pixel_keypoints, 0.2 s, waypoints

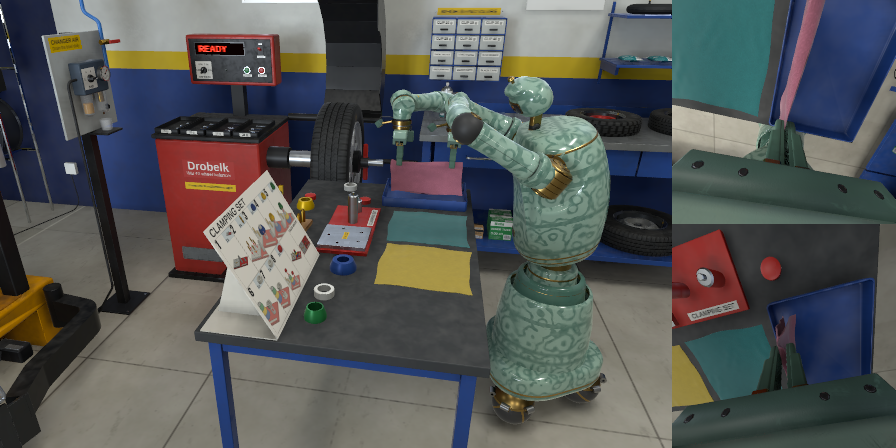R 232 -228 1835, -1 93 36, 21 -35 91, 9. L 416 -213 1800, -2 93 36, 22 -35 91, 2. Base. Camera 723, -1 -91 -41

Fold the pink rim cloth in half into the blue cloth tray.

R563360487561410490561408484 L618364487614412490614415484 B500500500
